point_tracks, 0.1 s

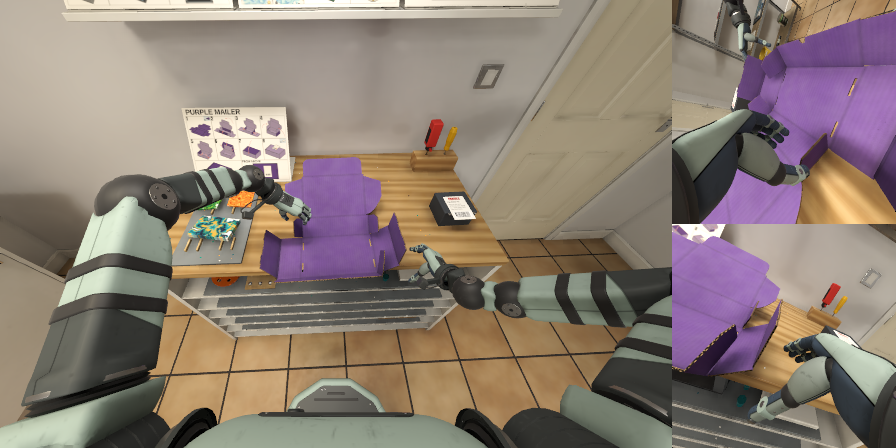R 229 121 679, -40 35 85, 22 -86 46, 81, tips 13 -10 103, 18 89 104, 4 90 105, -10 90 102. L -132 -14 739, -1 44 90, -98 -18 7, 47, tips 13 -10 104, 17 -70 105, 3 -69 105, -11 -69 102. Base. Head 0 50. Camera 1520, 0 -64 -77
0: (443.8, 254.0, 0.578)
1: (410.5, 279.9, 0.656)
2: (412.6, 248.2, 0.702)
3: (0.013, -0.010, 0.103)
4: (0.018, 0.089, 0.104)
5: (0.004, 0.090, 0.105)
6: (-0.010, 0.090, 0.102)
10: (288.0, 199.3, 0.631)
11: (284.5, 217.0, 0.741)
12: (304.5, 220.6, 0.736)
13: (0.013, -0.010, 0.104)
14: (0.017, -0.070, 0.105)
15: (0.003, -0.069, 0.105)
16: (-0.011, -0.069, 0.102)
base: (0.000, 0.000, 0.000)
head: (0.002, 0.874)

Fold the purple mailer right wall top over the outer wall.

0: (437.1, 255.0, 0.584)
1: (400.7, 276.0, 0.666)
2: (409.5, 246.9, 0.711)
3: (0.013, -0.010, 0.104)
6: (-0.011, 0.090, 0.102)
10: (285.0, 198.8, 0.634)
11: (282.8, 216.2, 0.745)
12: (300.9, 219.6, 0.740)
13: (0.013, -0.015, 0.104)
14: (0.017, -0.067, 0.105)
15: (0.003, -0.067, 0.106)
16: (-0.011, -0.068, 0.102)
head: (0.005, 0.873)
